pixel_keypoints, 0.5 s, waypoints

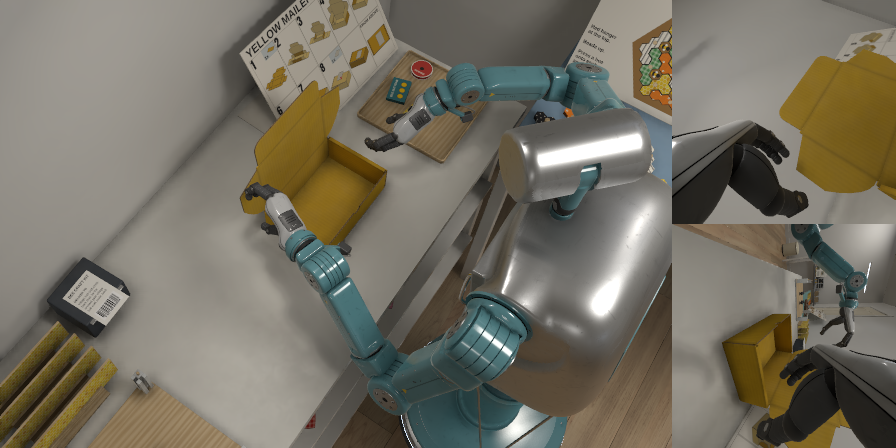R 104 -207 1734, -62 0 79, -54 72 -43, 64, tips 15 7 125, 21 87 126, 4 87 126. L -151 -27 1540, -58 -4 82, 30 92 26, 53, tips 15 -13 124, 21 -81 125, 4 -81 125. Base. Camera 2365, 1 -47 -88

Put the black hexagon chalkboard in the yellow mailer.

R582354500556339502533385498t499491500i500509500m500509500 L442470478424494486394445471t500511500i500490500m500490500 B500500500
